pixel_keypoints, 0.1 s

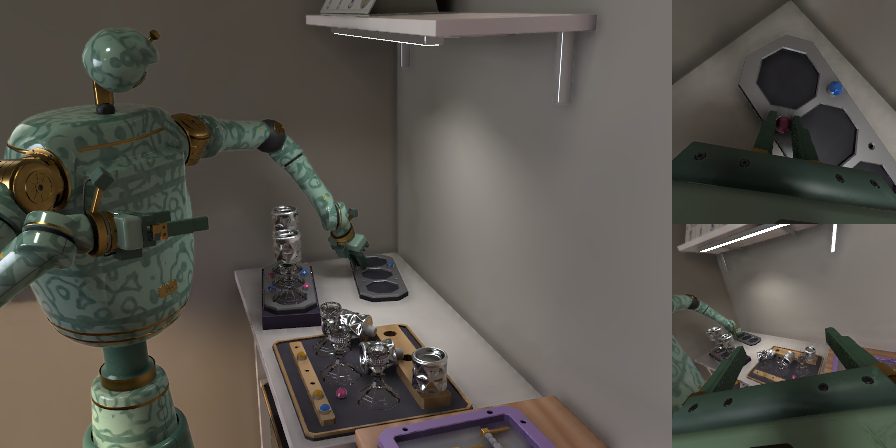R -249 -6 1134, 75 -14 65, 66 9 -75, 110. L 71 119 2132, 37 67 64, 76 17 -63, 21. Base. Camera 784, -3 -95 -30

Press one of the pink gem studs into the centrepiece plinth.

R276507502328487502368497502 L508517501525558504520556497 B500500500
